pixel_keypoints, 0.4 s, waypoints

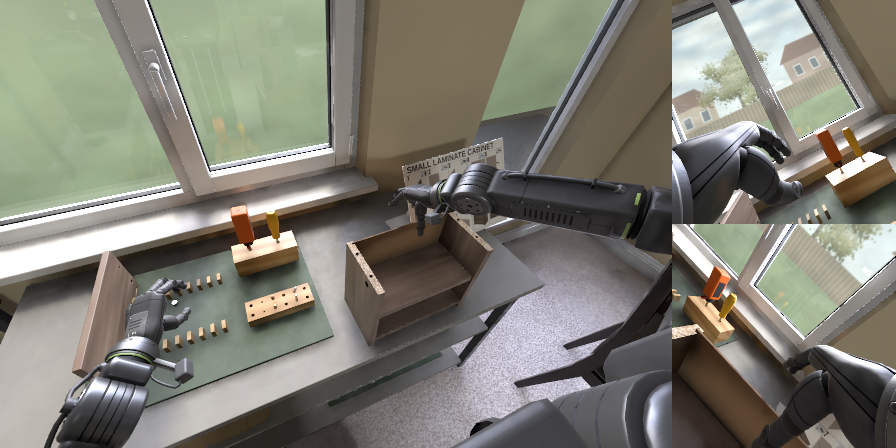R 167 -16 673, -10 61 79, -51 -71 48, 81, tips 12 -11 103, 20 89 104, 5 90 105, -8 34 56, -18 33 50. L -286 143 530, 8 4 100, 32 95 -7, 32, tips 13 -19 105, 19 -65 106, 5 -63 105, -8 -34 56, -18 -33 51. Base. Head -22 44. Camera 1475, 0 -72 -70

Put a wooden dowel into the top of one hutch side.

R586433500583511500556467500t500500500i500500500m500500500r500500500l500500500 L357591675400610615399589627t501485496i500512498m500511498r500500499l501500499 B500500500
